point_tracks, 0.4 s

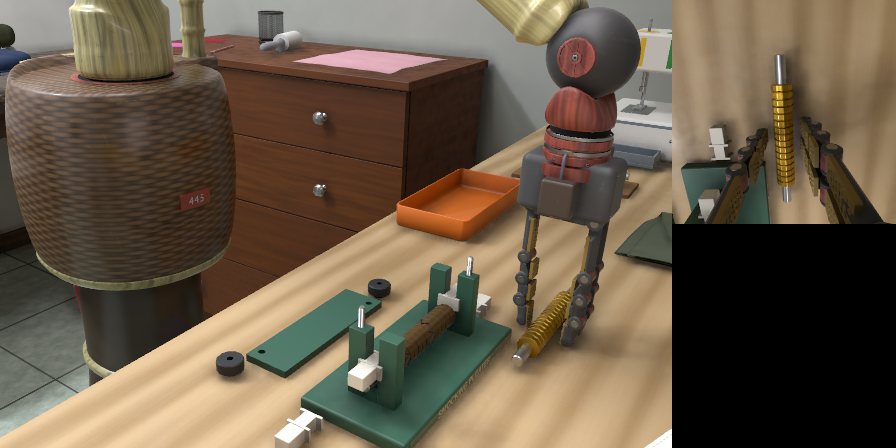R 234 97 715, -2 93 38, 81 24 -54, 40. Camera 383, 1 -93 -38
0: (565.6, 209.8, 0.669)
1: (522.4, 303.9, 0.731)
2: (576.5, 320.9, 0.699)

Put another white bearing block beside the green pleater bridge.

0: (564.0, 209.6, 0.669)
1: (520.9, 303.8, 0.731)
2: (575.0, 320.8, 0.698)
